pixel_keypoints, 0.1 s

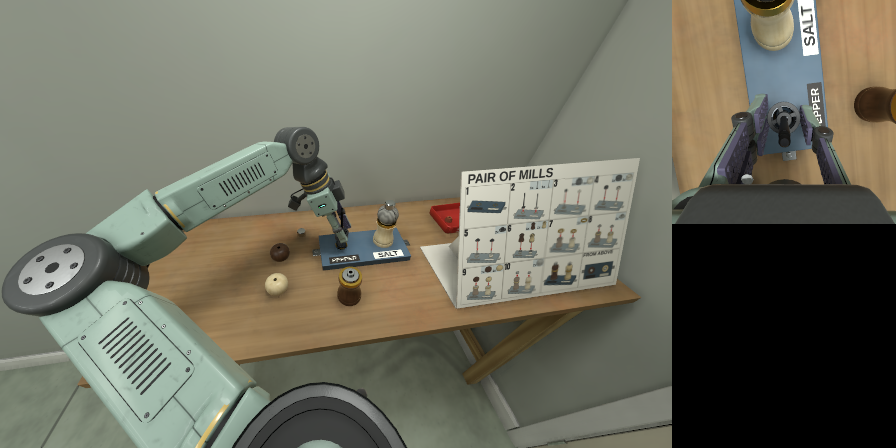R 15 16 590, 38 69 61, 1 66 -75, 35. Base. Head -9 41. Camera 1340, 0 -75 -66

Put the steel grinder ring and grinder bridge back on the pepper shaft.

R486466525504508516505526529 B500500500 E500500
